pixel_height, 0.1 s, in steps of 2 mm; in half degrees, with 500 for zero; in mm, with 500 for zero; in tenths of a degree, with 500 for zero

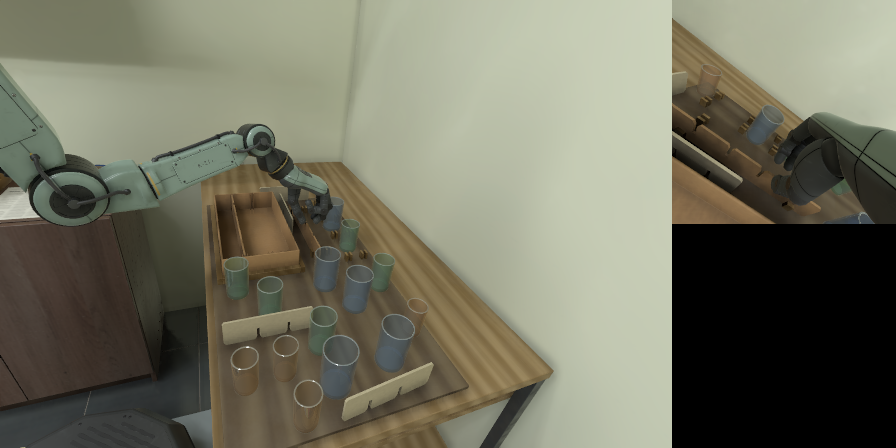R -30 439 780, 8 100 3, 93 -8 35, 17, tips 19 38 148, 31 74 149, 9 74 149, -13 48 79. Base. Camera 1331, 5 50 86, 99 -10 0

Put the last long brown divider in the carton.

R308217445500500500501t500500500i500500500m500499500r500501500 B500500500
